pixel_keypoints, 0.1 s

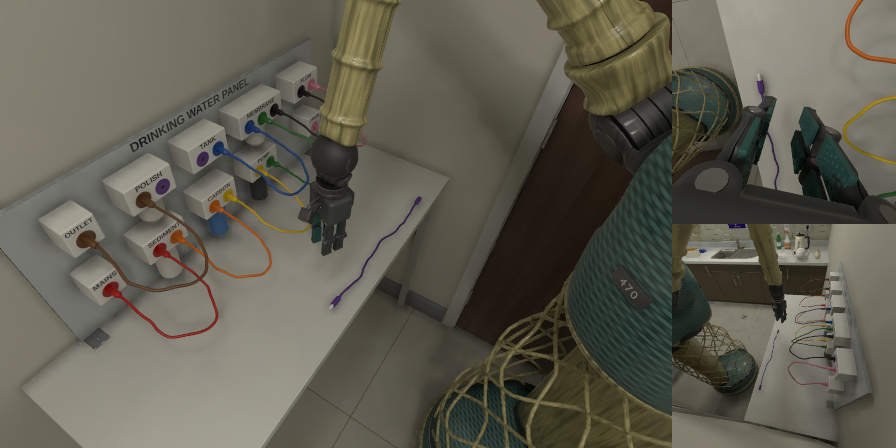R -20 34 905, -7 69 72, -54 -63 55, 30. Base. Camera 867, 4 -69 -72

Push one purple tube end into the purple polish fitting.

R503495532506560531491541526 B500500500
